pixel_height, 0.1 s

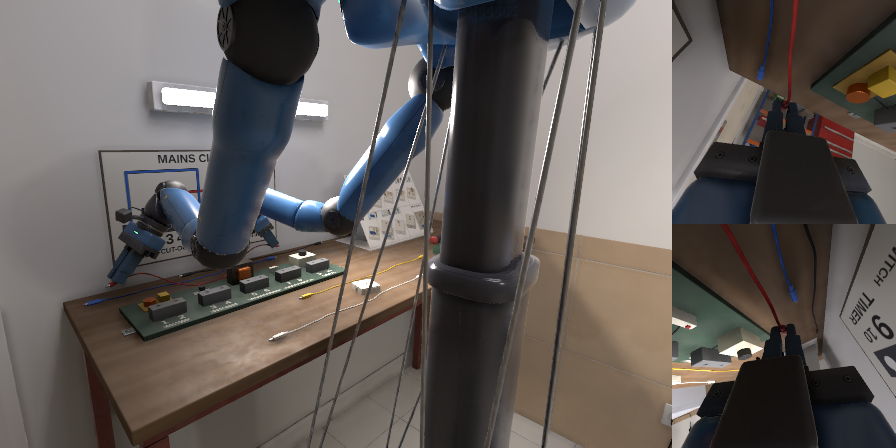R -199 309 1115, 34 80 49, -55 -26 80, 9. L -503 308 797, -47 80 -37, 80 22 -56, 9. Base. Camera 384, 0 22 98, 100 -1 0

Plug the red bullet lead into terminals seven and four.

R271237087500507517491 L124270088516492499491 B500500500
